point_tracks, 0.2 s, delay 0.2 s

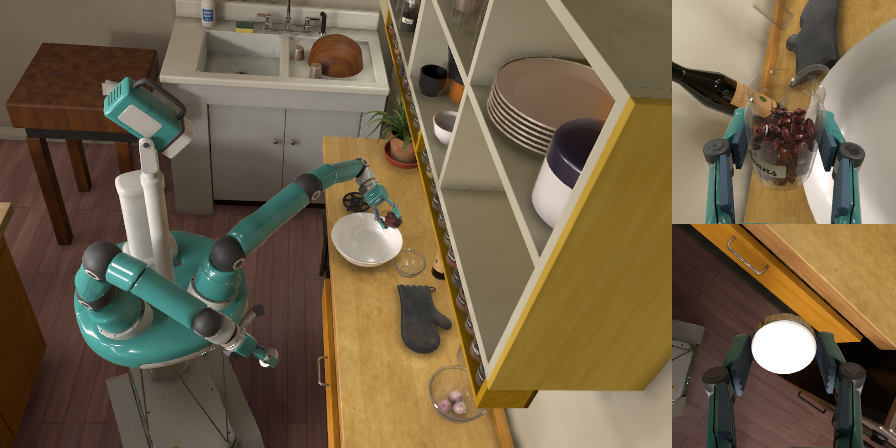R -188 355 1636, 53 50 68, 64 28 -71, 54. L 192 -12 2130, 46 82 -34, -72 57 40, 54. Camera 1585, 10 -72 -69
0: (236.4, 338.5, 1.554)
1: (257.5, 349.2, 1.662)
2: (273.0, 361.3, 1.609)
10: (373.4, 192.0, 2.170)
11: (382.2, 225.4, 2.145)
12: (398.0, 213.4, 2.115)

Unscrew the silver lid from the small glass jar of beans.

0: (236.4, 338.5, 1.554)
1: (258.5, 349.9, 1.659)
2: (272.1, 360.5, 1.613)
10: (373.4, 194.7, 2.163)
11: (384.4, 227.9, 2.154)
12: (394.0, 219.1, 2.106)
